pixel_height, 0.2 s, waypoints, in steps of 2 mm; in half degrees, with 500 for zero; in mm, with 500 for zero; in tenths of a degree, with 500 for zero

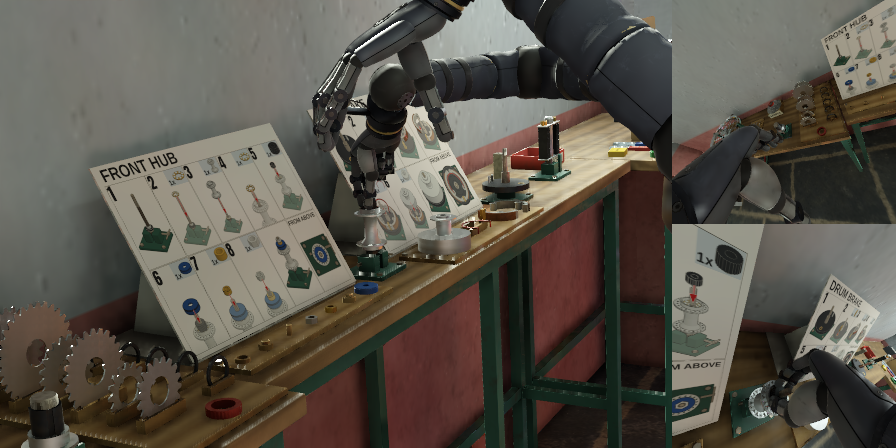R 29 375 1839, -1 100 0, -29 0 96, 13, tips 21 33 124, 24 61 125, 6 62 125, -10 43 56, -22 41 51. L 40 164 1133, 0 100 0, 99 0 -13, 96, tips 15 12 123, 21 -106 124, 4 -106 125, -13 -107 122, -28 -104 102. Base. Camera 1353, -2 22 98, 100 7 0

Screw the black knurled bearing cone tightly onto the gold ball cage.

R369198489500499500502t500498500i499502500m500502500r500500500l501499501 L386132595500500500500
